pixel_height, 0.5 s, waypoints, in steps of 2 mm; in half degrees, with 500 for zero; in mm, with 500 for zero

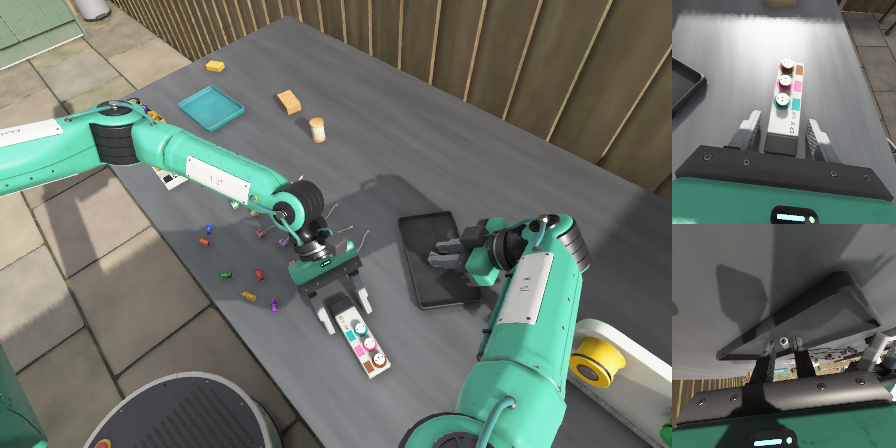R 135 617 375, -62 68 40, -55 -1 -84, 24. L -39 621 263, 33 71 -62, -88 0 -47, 62. Camera 1457, -8 80 59, 100 9 0

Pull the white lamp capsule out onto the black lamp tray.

R439248429499500500500 L345309429500499501500
